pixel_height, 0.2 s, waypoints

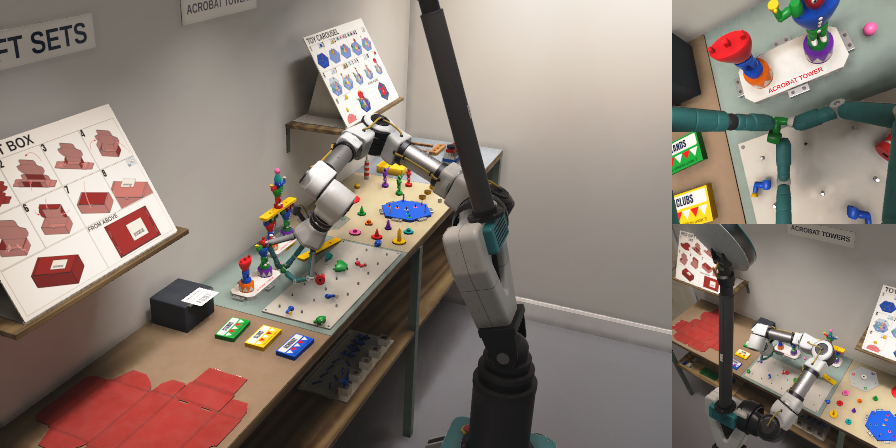R -148 945 1804, -52 82 21, 84 47 26, 20, tips 0 -17 167, 14 8 167, -14 7 167. Camera 1002, 0 40 91, 100 0 0

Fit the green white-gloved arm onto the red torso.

R275272064517480503485t500503499i499498499m501498499
